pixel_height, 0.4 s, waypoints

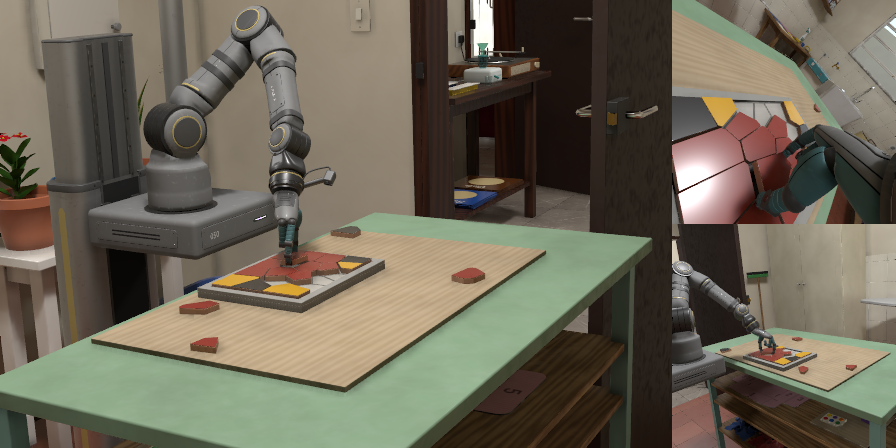R -103 504 1880, -1 100 -2, -13 -2 -99, 34, tips 13 8 105, 13 70 105, 6 38 53. Base. Camera 552, -1 23 97, 100 4 0

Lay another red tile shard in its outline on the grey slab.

R290255044500500500498t500500500m500500500
